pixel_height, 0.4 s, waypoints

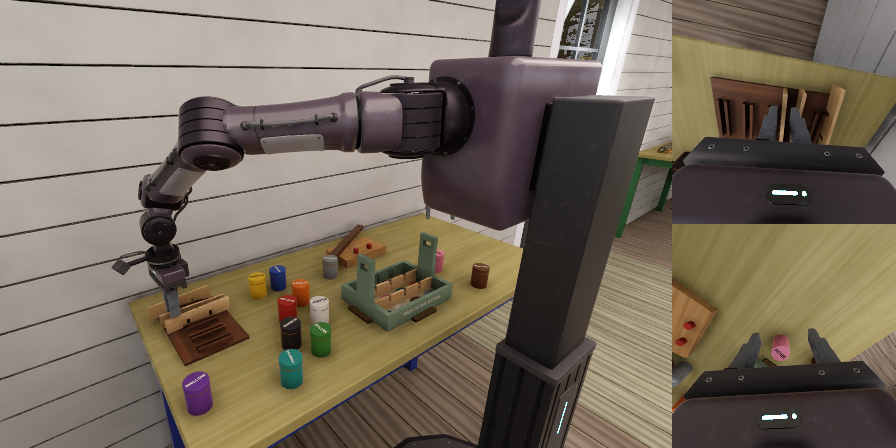R 340 422 1145, 0 100 0, 100 0 -9, 68. L -383 507 743, 0 100 0, -66 0 75, 18. Base. Camera 575, 0 37 93, 100 0 0

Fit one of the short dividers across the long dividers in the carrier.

R439214153 L174319035500500499500 B500500500
